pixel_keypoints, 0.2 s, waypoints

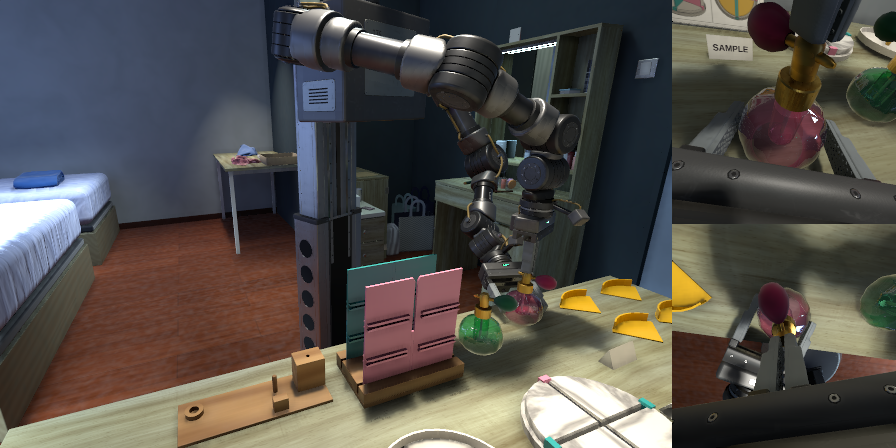R 424 94 814, 1 96 29, -72 20 -67, 4. L 425 187 842, 6 62 -78, -100 4 -5, 83. Base. Camera 462, -1 -96 -29

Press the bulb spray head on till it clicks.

R698483498692557501687564496 L663563499658621499710619500 B500500500
